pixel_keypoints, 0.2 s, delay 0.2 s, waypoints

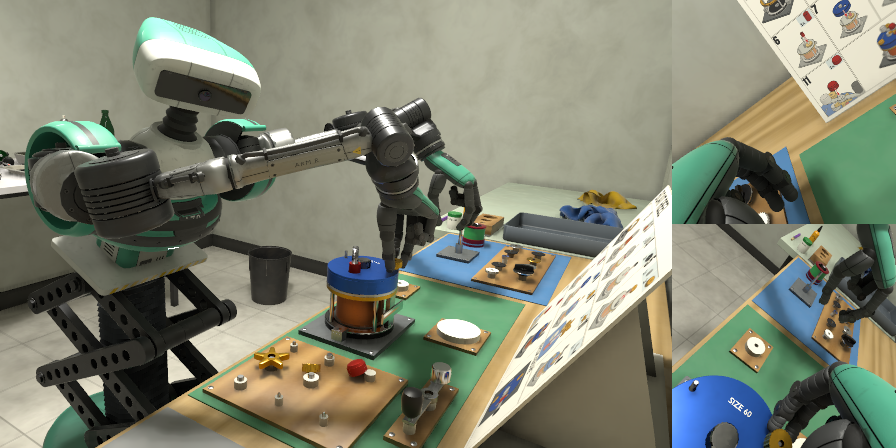R 91 56 763, -6 97 24, 49 -18 85, 14, tips 15 32 124, 24 61 125, 6 61 125, -10 41 63, -21 39 56. L 223 -5 961, -5 97 25, -89 -16 42, 29, tips 15 -24 124, 24 -69 125, 6 -69 125, -10 -40 66, -22 -40 59. Base. Camera 356, 5 -97 -25

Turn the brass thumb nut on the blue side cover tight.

R564438501551552517563552485t504534485i497485495m499484492r500501496l501501497 L619404500599492502626499499t500501501i500500500m499500501r500500499l500500500 B500500500
